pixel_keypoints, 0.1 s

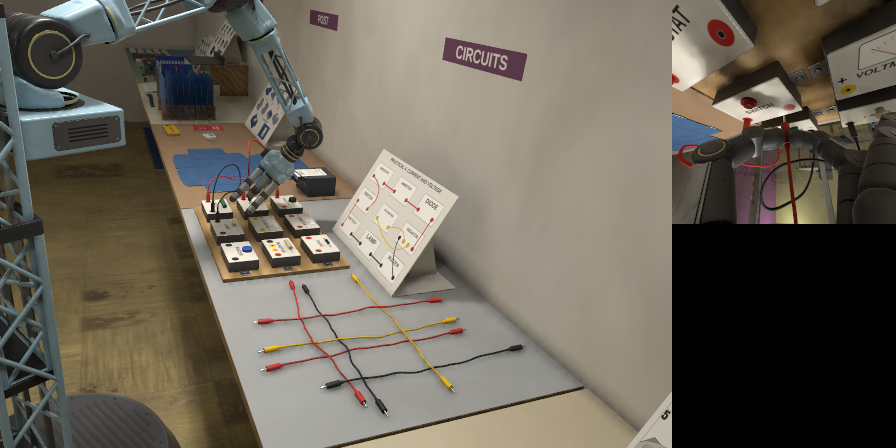R -266 -91 1751, -67 66 34, -15 33 -93, 4, tips 0 -11 158, 30 123 158, 0 16 160, -30 116 165. Base. Camera 712, 8 -92 -39

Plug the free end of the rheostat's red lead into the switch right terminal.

R439416499416455497415456502t500508494i500503497m500489495r500502498 B500500500
